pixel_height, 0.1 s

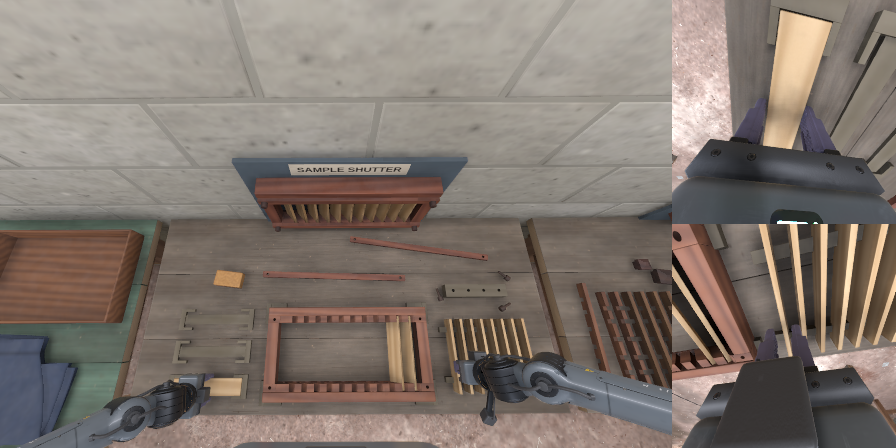R 356 854 -96, 0 100 0, 100 0 0, 23. L -384 927 -159, 0 100 0, -1 0 100, 49. Base. Head 0 69. Camera 943, 0 93 36, 100 0 0

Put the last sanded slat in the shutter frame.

R463366089 L205386016500500500485 B500500500
